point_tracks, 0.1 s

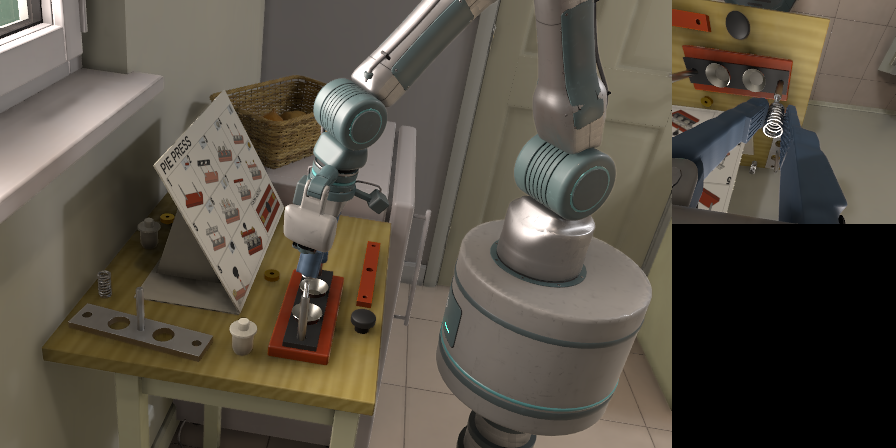R -39 62 990, -24 84 49, -28 43 -86, 21. Base. Camera 710, 11 -87 -47
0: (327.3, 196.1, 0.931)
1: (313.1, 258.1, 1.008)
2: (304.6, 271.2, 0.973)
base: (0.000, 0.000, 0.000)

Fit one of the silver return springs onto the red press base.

0: (326.3, 202.1, 0.937)
1: (311.6, 264.2, 1.011)
2: (304.4, 275.7, 0.981)
